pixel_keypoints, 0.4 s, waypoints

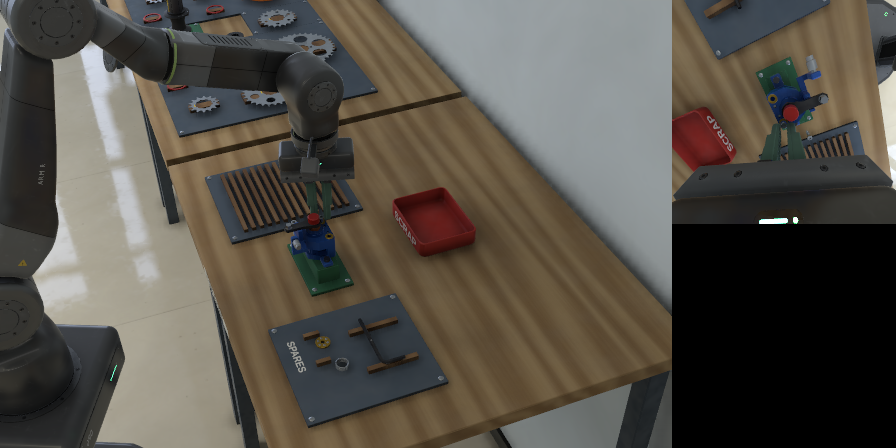R -24 -22 1382, 5 77 63, -100 6 1, 9. Base. Camera 941, -5 -77 -63

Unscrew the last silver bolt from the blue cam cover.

R478384500496473503470483496 B500500500
